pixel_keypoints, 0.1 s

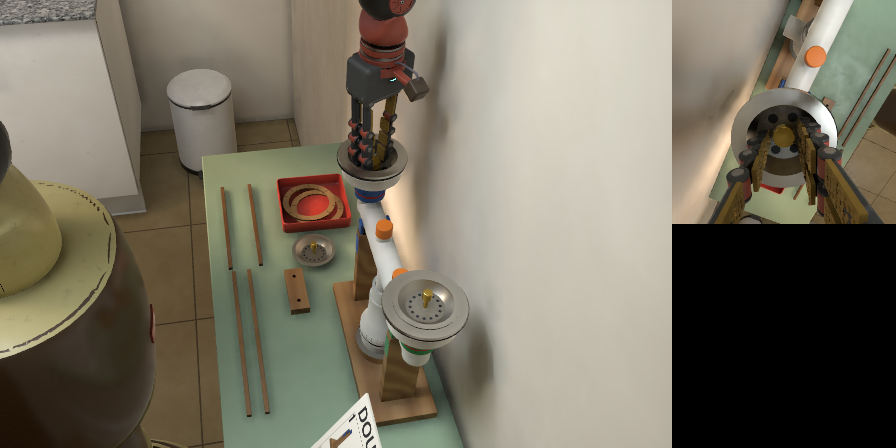R 59 -114 1075, -3 71 71, -79 42 -45, 31. Camera 1011, 2 -70 -71

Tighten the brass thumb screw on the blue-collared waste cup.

R541298499545382502525405497
